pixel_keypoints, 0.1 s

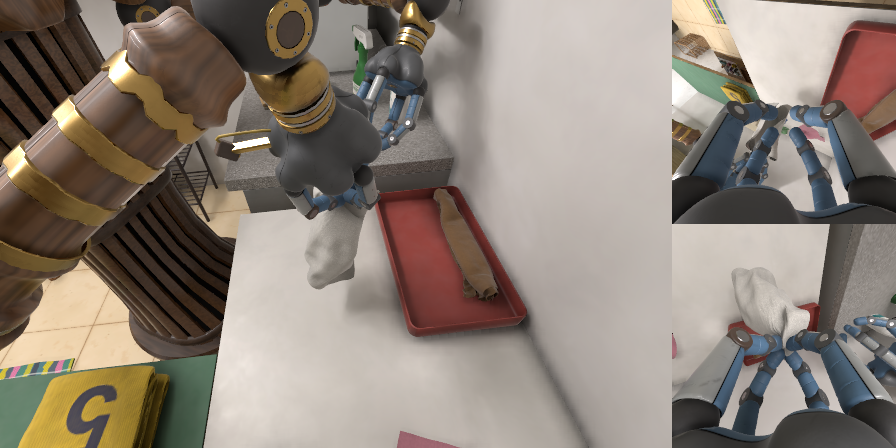R 14 -49 464, 23 34 91, 66 -75 11, 9, tips 0 -15 175, 15 1 174, 0 14 174, -10 -1 173. L 76 -179 648, -36 91 20, 48 0 88, 31, tips 0 25 179, 26 0 179, 0 -25 179, -25 0 179. Base. Camera 1419, -5 -68 -74

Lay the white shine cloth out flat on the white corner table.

R487370467504447479513432476t500512493i481499488m500481488r515502491 L558285500540375504529365496t500499500i501500500m500501500r500500500 B500500500
